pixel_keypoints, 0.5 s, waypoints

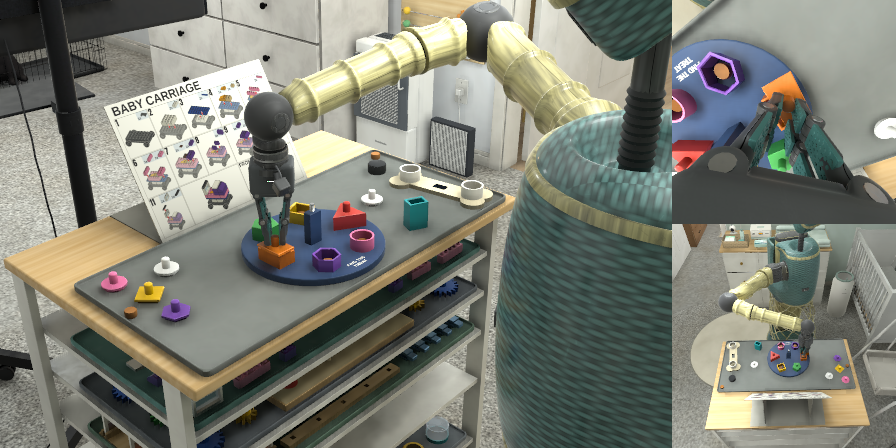R -115 14 1635, 2 88 47, -100 2 -1, 15. Base. Camera 871, -2 -88 -47

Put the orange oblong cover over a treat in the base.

R435421515444506515434507515 B500500500
